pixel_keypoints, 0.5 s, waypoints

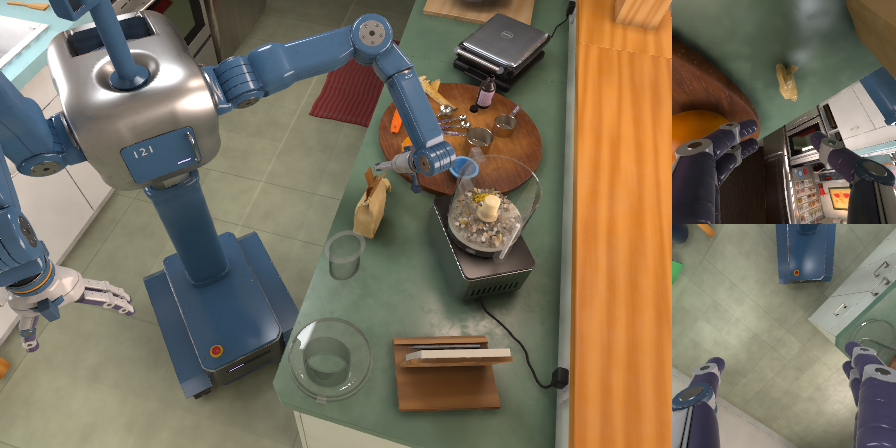R -408 159 771, 0 58 81, 88 -38 28, 126, tips 0 -75 146, 12 74 147, -12 74 147. L 153 -168 1364, -36 -5 93, -92 20 -34, 56, tips 0 37 145, 12 -36 147, -12 -36 147. Camera 1101, 0 -58 -81

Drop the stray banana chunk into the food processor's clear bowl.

R209593500197677500291617500 L569427528537443525562436527t500501500i500500500m500500500
